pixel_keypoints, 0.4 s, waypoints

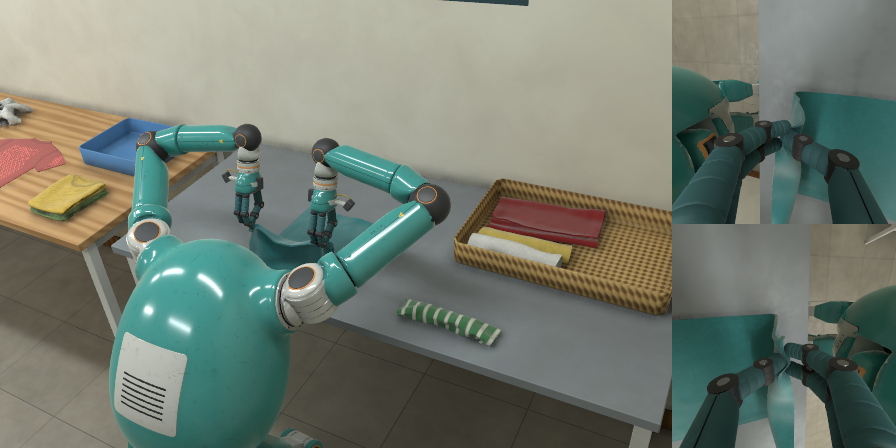R -31 45 1720, -4 92 38, -50 31 -81, 0, tips 0 -6 143, 12 8 145, -12 8 145. L -231 -5 1828, -1 92 38, 50 -32 80, 0, tips 0 5 142, 12 -1 142, -12 -9 146. Base. Camera 1153, -10 -82 -56

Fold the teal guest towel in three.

R496459521496522520493526521t500518490i500484492m500484492 L424433525425494519421497519t500483490i500507496m500518492 B500500500
